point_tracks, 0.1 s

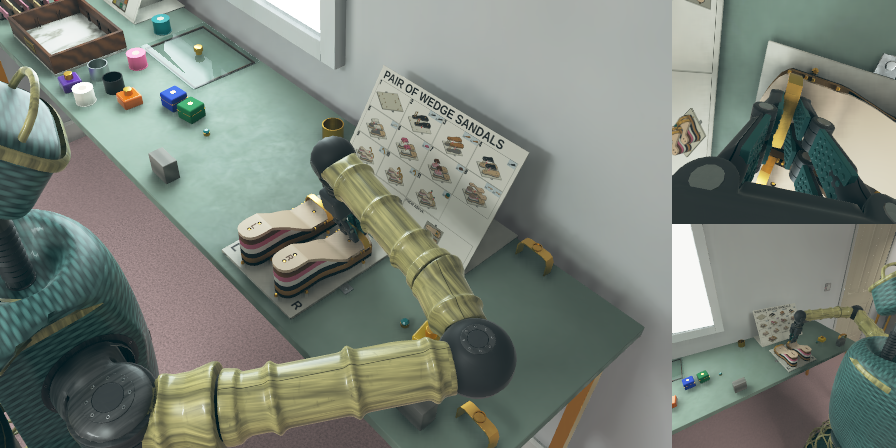R 36 8 1511, 18 56 81, -74 61 -26, 13. Base. Camera 1138, 0 -71 -70
0: (342.4, 193.2, 1.414)
1: (357.4, 221.9, 1.515)
2: (346.2, 231.2, 1.506)
base: (0.000, 0.000, 0.000)

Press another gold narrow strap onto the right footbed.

0: (340.4, 193.3, 1.418)
1: (354.4, 224.8, 1.516)
2: (347.5, 230.5, 1.510)
